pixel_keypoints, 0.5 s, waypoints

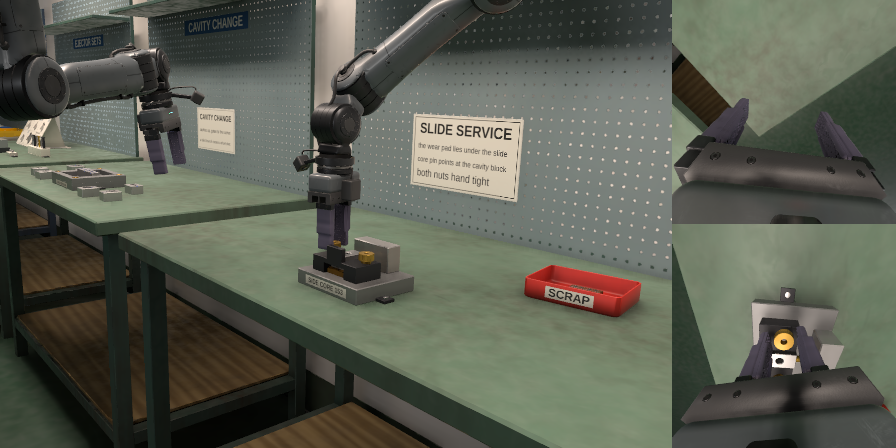R -5 29 1119, -2 98 21, 56 -16 81, 36. L -364 -133 1360, 13 95 28, -14 30 -94, 94. Base. Camera 336, 2 -98 -20

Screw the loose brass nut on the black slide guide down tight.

R498424500493524513500522487 L323327500 B500500500
